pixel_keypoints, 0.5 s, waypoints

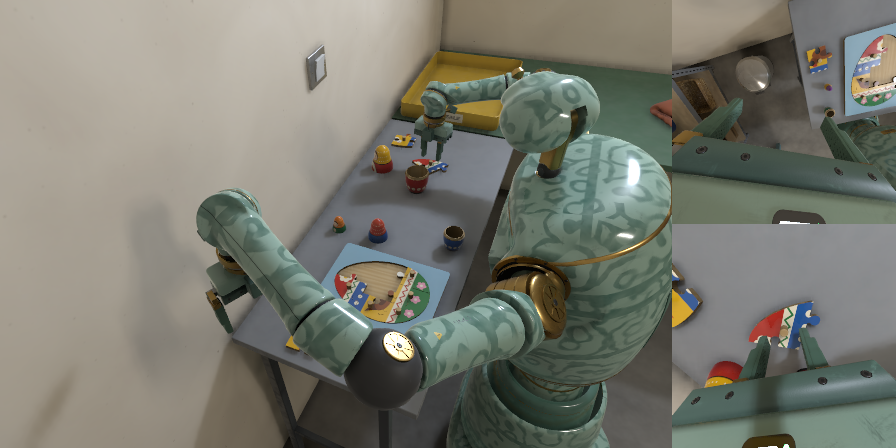R 313 -228 1507, 7 72 69, 80 37 -48, 42. L -133 141 787, 8 72 69, 81 -45 38, 110. Base. Camera 939, -8 -73 -68

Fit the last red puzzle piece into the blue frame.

R596357511585399510602407511 L407551500 B500500500
